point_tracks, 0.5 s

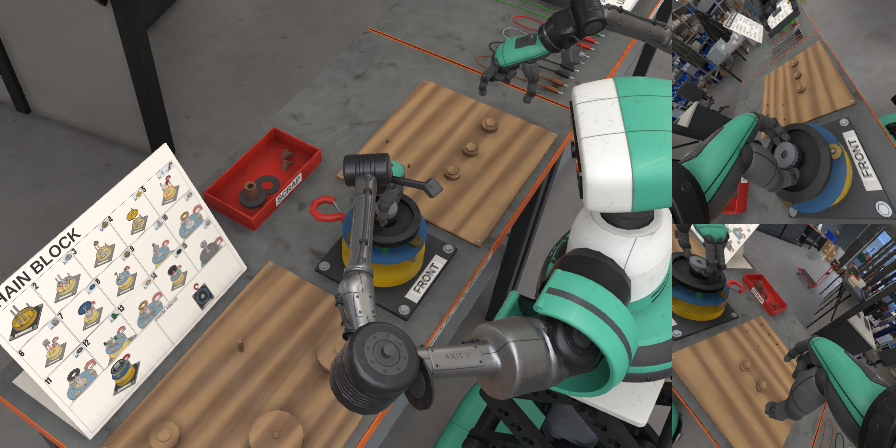R 331 -254 1430, -1 63 78, -97 -19 14, 47, tips 15 4 124, 15 89 126, 7 43 74, -10 40 66, -21 39 59. L 94 -29 1331, 0 65 76, -31 73 -62, 43, tips 16 -18 125, 24 -75 125, 6 -76 125, -10 -40 63, -21 -39 56. Base. Camera 2048, 0 -63 -77
0: (517.0, 42.2, 1.337)
1: (521.7, 95.7, 1.425)
2: (487.2, 89.9, 1.434)
3: (0.015, 0.004, 0.124)
4: (0.015, 0.089, 0.126)
5: (0.007, 0.043, 0.074)
6: (-0.010, 0.040, 0.066)
7: (-0.021, 0.039, 0.059)
10: (390.6, 159.9, 1.239)
11: (381.9, 219.3, 1.311)
12: (391.0, 194.8, 1.350)
13: (0.016, -0.018, 0.125)
14: (0.024, -0.075, 0.125)
15: (0.006, -0.076, 0.125)
16: (-0.010, -0.040, 0.063)
17: (-0.021, -0.039, 0.056)
base: (0.000, 0.000, 0.000)

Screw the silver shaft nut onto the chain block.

0: (517.4, 41.9, 1.336)
1: (522.1, 95.4, 1.425)
2: (487.5, 89.6, 1.434)
3: (0.015, 0.005, 0.124)
4: (0.015, 0.090, 0.125)
6: (-0.010, 0.040, 0.065)
10: (390.6, 158.7, 1.238)
11: (398.3, 215.1, 1.316)
12: (374.8, 195.1, 1.346)
13: (0.016, -0.018, 0.124)
16: (-0.010, -0.040, 0.066)
17: (-0.021, -0.039, 0.060)
